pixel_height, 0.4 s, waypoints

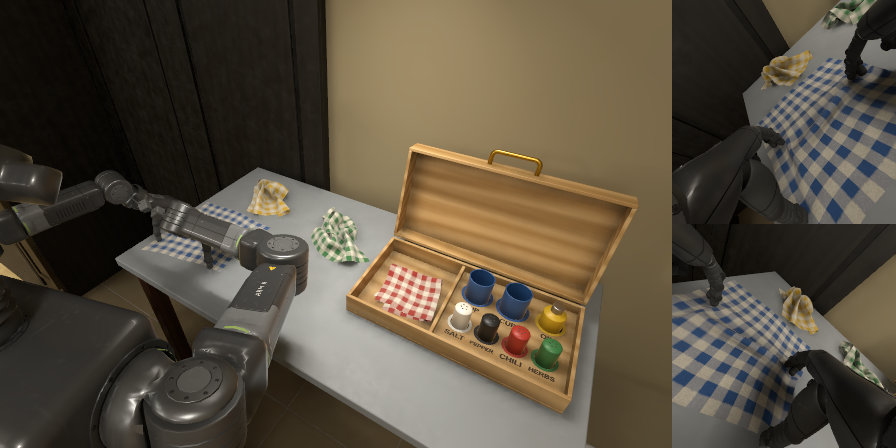R -323 710 784, 0 100 1, 44 -1 90, 92, tips 16 -5 124, 22 107 122, 6 99 125, -10 40 66, -21 39 59. L -494 711 894, 0 100 0, -62 0 -78, 94, tips 15 5 124, 23 -102 124, 7 -107 122, -9 -40 66, -22 -39 58. Base. Camera 724, -1 62 79, 100 1 0

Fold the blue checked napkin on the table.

R222253011499500500480t500509501i501486503m500495500r500500497l501500497 L173228011500500500483t500494501i501509503m500513503r500500495l501499498 B500500500
